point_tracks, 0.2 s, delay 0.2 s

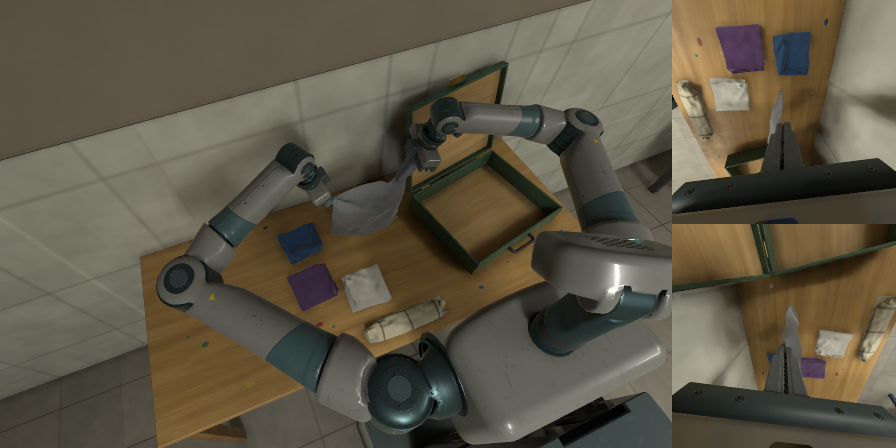R 195 -142 1077, -28 46 84, 21 89 -42, 2. L -25 -67 1037, 26 28 93, -50 -78 37, 2. Base. Camera 1168, -4 -54 -84
0: (418.1, 151.3, 0.976)
1: (398.1, 173.2, 1.081)
2: (400.2, 179.3, 1.072)
10: (313.4, 184.6, 0.926)
11: (324.5, 197.3, 1.041)
12: (328.2, 203.0, 1.033)
base: (0.000, 0.000, 0.000)

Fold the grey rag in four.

0: (417.7, 151.5, 0.974)
1: (397.8, 173.3, 1.080)
2: (399.9, 179.5, 1.071)
10: (312.7, 185.1, 0.925)
11: (324.0, 197.5, 1.040)
12: (327.9, 203.4, 1.032)
base: (-0.014, 0.090, -0.003)
